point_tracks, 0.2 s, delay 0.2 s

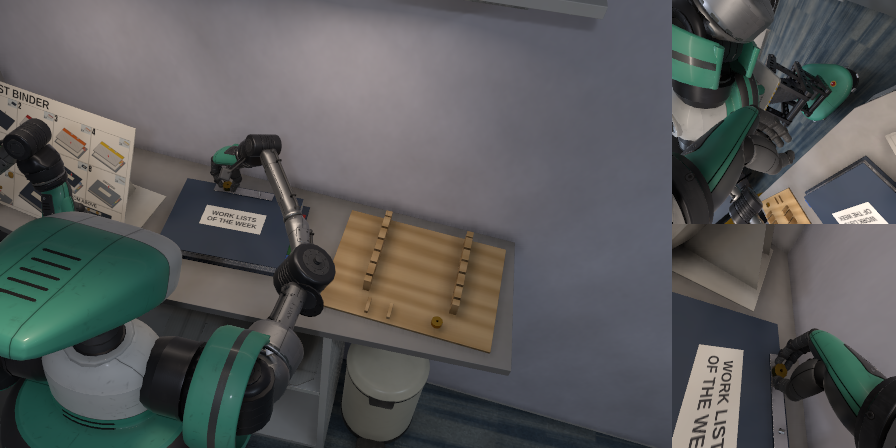R -267 -99 1528, -9 61 79, -79 -53 32, 15, tips 15 31 124, 25 61 126, 6 60 125, -9 40 59, -21 40 53. L -464 18 1183, 47 33 82, 22 -94 25, 12, tips 15 -33 124, 21 -60 125, 4 -60 125, -12 -61 122, -27 -63 109. Base. Camera 2050, 5 -63 -77
0: (224.3, 148.9, 1.434)
1: (232.1, 186.6, 1.523)
2: (221.8, 179.4, 1.534)
3: (0.015, 0.031, 0.124)
4: (0.025, 0.061, 0.126)
5: (0.006, 0.060, 0.125)
6: (-0.009, 0.040, 0.059)
7: (-0.021, 0.040, 0.053)
10: (38.5, 211.0, 1.085)
11: (95.3, 224.8, 1.187)
12: (90.0, 240.5, 1.179)
13: (0.015, -0.033, 0.124)
14: (0.021, -0.060, 0.125)
15: (0.004, -0.060, 0.125)
16: (-0.012, -0.061, 0.122)
17: (-0.027, -0.063, 0.109)
base: (0.000, 0.000, 0.000)

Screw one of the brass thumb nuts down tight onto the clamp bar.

0: (222.6, 149.5, 1.431)
1: (228.3, 185.8, 1.523)
2: (224.0, 180.5, 1.532)
3: (0.019, 0.061, 0.112)
4: (0.021, 0.045, 0.119)
5: (0.005, 0.046, 0.118)
6: (-0.010, 0.042, 0.057)
7: (-0.022, 0.042, 0.051)
10: (38.5, 211.0, 1.085)
11: (95.3, 224.9, 1.187)
12: (90.0, 240.5, 1.179)
14: (0.021, -0.061, 0.126)
16: (-0.012, -0.062, 0.122)
17: (-0.027, -0.062, 0.109)
